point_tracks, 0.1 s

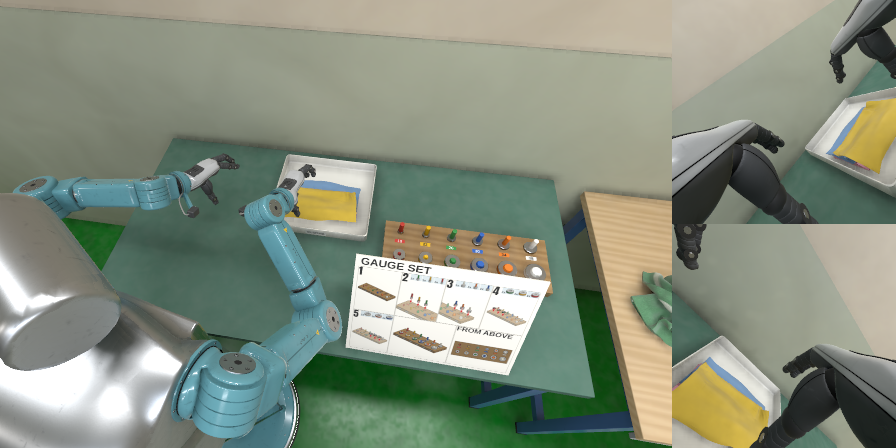R -92 -87 997, 27 21 94, 27 -95 13, 96, tips 15 -13 123, 21 101 126, 4 106 125. L -316 -117 1019, 25 22 94, -44 89 -9, 96, tips 15 12 123, 22 -105 124, 4 -106 126. Base. Camera 1834, -2 -52 -86
0: (284.9, 177.7, 0.884)
1: (296.2, 211.6, 0.989)
2: (307.9, 172.3, 1.005)
3: (0.015, -0.013, 0.123)
4: (0.021, 0.101, 0.126)
5: (0.004, 0.106, 0.125)
10: (198.2, 166.3, 0.905)
11: (214.3, 200.0, 1.013)
12: (233.4, 164.0, 1.024)
13: (0.015, 0.012, 0.123)
14: (0.022, -0.105, 0.124)
15: (0.004, -0.106, 0.126)
base: (0.000, 0.000, 0.000)

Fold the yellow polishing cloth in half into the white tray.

0: (282.6, 178.5, 0.879)
1: (294.2, 212.5, 0.984)
2: (306.1, 173.1, 1.000)
4: (0.021, 0.105, 0.124)
10: (195.0, 167.1, 0.900)
11: (211.4, 200.9, 1.008)
12: (230.7, 164.8, 1.019)
13: (0.015, 0.013, 0.123)
14: (0.022, -0.105, 0.125)
